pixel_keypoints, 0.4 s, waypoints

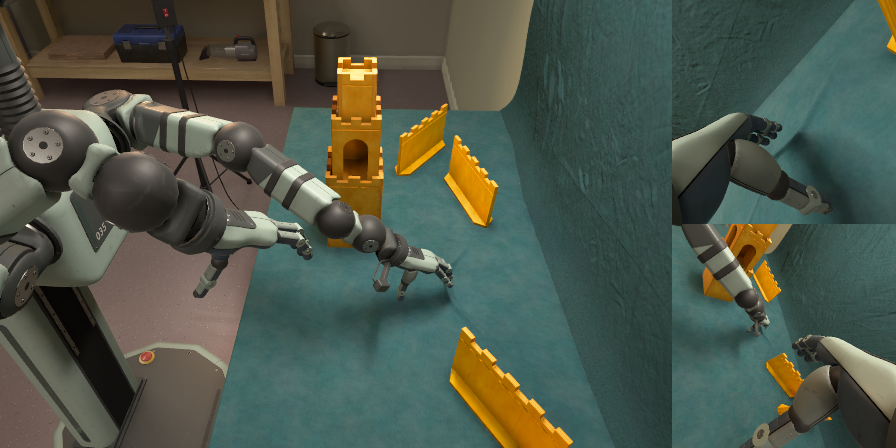R -102 58 603, 0 74 67, 82 -39 43, 81, tips 13 -26 94, 18 104 95, 3 105 96, -10 106 92. L 180 133 1023, 15 73 67, -98 22 -2, 81, tips 20 10 103, 18 -94 102, 3 -94 104, -11 -93 101. Camera 822, -1 -75 -66

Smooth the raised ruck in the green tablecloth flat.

R402454500t500500500i500500500m500501499r500501500 L584534500575598500596590499t531404460i504474480m500469485r496472481
